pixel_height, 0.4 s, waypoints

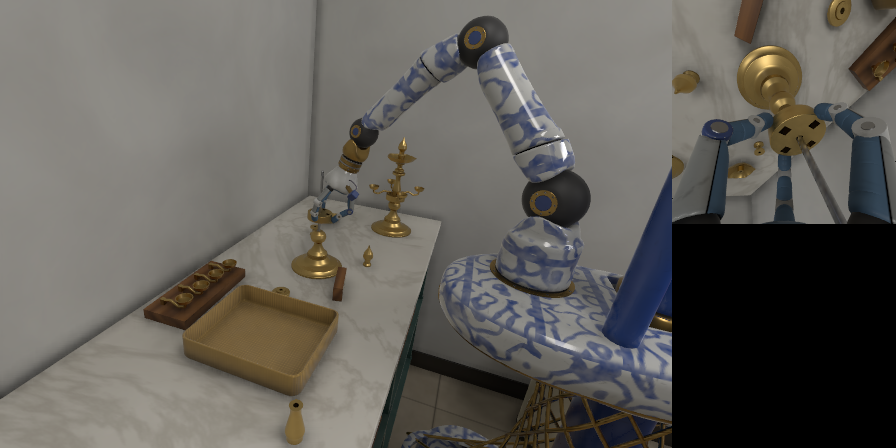R 3 386 981, -32 95 8, -93 -32 19, 60, tips 0 -22 145, 39 24 146, -39 24 146. Base. Camera 555, 3 39 92, 100 -7 0

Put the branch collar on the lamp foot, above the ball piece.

R325224140500500500485t499504498i476494494m525494494 B500500500
